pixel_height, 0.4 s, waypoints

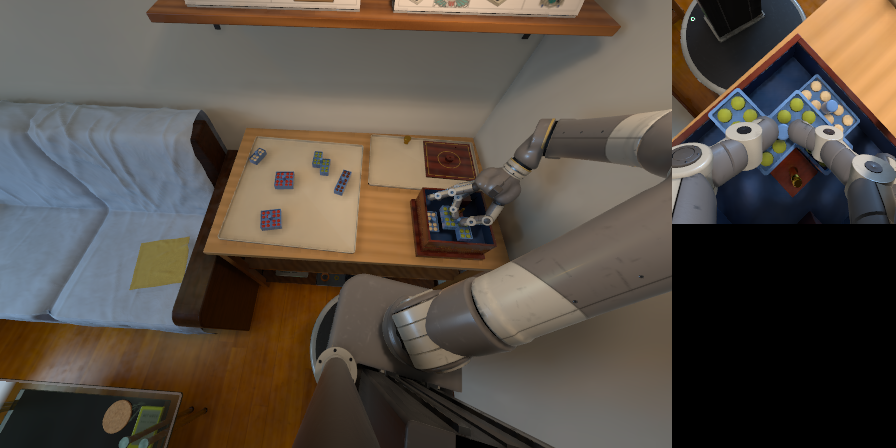R 397 623 340, -40 87 -29, -64 -4 77, 7, tips 0 -17 175, 30 108 170, 0 13 178, -30 94 176. Base. Camera 788, 0 89 45, 100 0 0

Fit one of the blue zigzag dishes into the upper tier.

R456221134500501500493t500521490i500500500m500468482r500500500 B500500500
